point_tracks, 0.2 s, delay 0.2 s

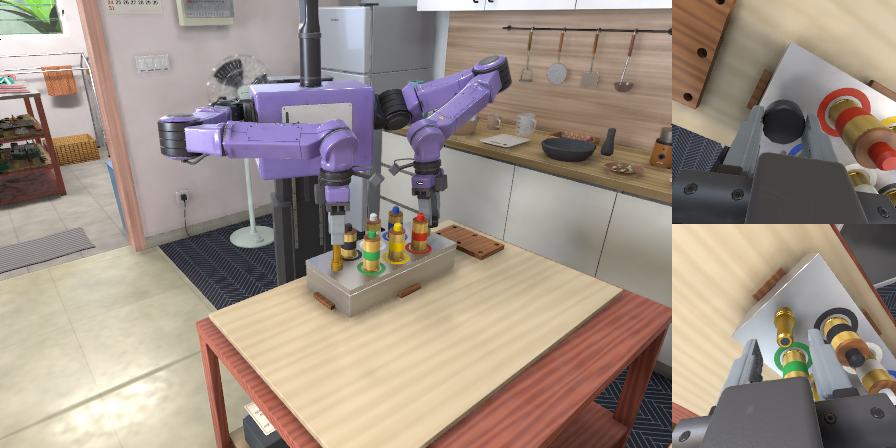R 1 21 1028, 0 91 42, -10 -42 90, 48. L 248 -18 1204, 13 93 34, -57 35 -74, 40. Base. Camera 634, -1 -91 -42
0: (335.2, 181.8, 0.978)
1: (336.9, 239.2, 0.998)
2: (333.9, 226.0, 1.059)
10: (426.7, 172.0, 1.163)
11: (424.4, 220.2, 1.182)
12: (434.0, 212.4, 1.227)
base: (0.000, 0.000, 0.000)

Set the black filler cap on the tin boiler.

0: (335.3, 181.9, 0.977)
1: (337.1, 239.3, 0.997)
2: (334.0, 226.0, 1.059)
10: (422.0, 172.8, 1.172)
11: (423.2, 217.9, 1.206)
12: (426.2, 215.2, 1.222)
